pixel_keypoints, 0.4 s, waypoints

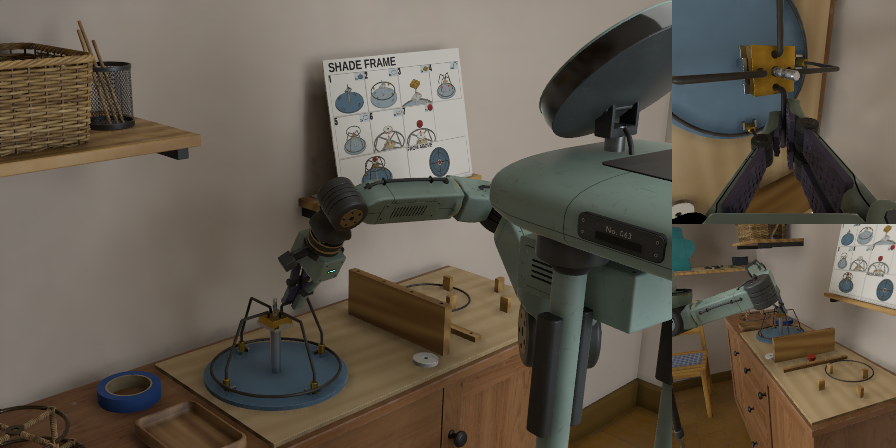R -73 138 1619, -34 70 63, -56 -69 46, 4. Camera 761, 1 -96 -29

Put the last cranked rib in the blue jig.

R481548501463618502457608500
